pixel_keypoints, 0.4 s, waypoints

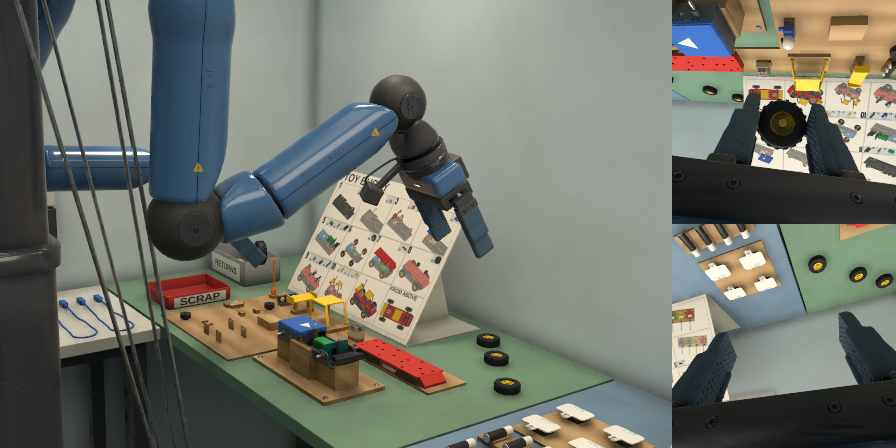R 178 19 1269, 43 80 41, -45 -21 87, 94. L -151 54 1614, 61 68 41, -34 -25 91, 43. Base. Camera 595, 2 -97 -23

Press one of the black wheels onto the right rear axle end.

R590415500 L358503444406571432419563438 B500500500
